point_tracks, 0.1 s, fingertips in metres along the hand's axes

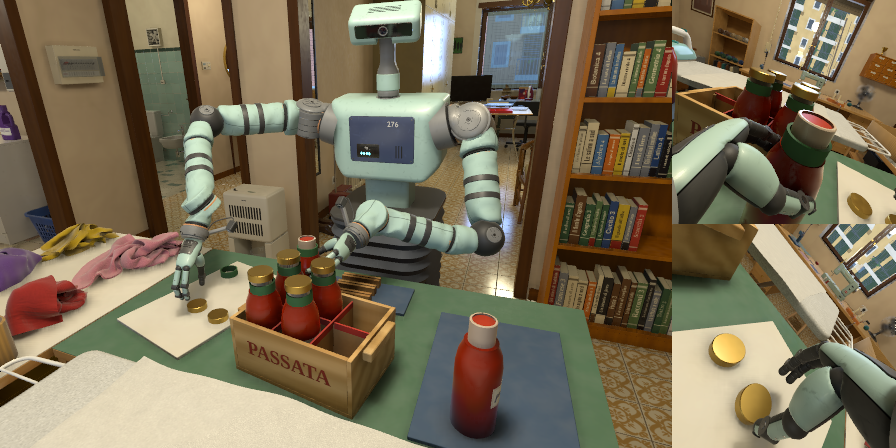R -333 151 959, 3 93 36, -27 35 -90, 54, tips 12 6 104, 18 73 105, 4 72 105. L -57 90 912, -89 46 5, -13 -35 93, 58, tips 12 -5 105, 17 -75 106, 3 -77 105. Base. Camera 534, -3 -93 -36
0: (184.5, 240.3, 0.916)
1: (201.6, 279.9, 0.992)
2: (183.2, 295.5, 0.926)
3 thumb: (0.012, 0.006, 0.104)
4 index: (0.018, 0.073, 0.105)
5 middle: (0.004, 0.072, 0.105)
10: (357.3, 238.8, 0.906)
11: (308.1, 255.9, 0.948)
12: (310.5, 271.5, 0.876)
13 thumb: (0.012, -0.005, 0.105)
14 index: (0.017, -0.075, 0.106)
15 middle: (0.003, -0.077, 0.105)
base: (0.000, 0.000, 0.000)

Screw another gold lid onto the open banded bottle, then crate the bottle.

0: (185.0, 239.8, 0.915)
1: (202.1, 279.5, 0.991)
2: (183.6, 295.1, 0.925)
10: (357.5, 238.2, 0.906)
11: (308.5, 256.7, 0.941)
12: (310.5, 269.2, 0.882)
13 thumb: (0.018, -0.042, 0.097)
14 index: (0.017, -0.050, 0.103)
15 middle: (0.003, -0.062, 0.103)
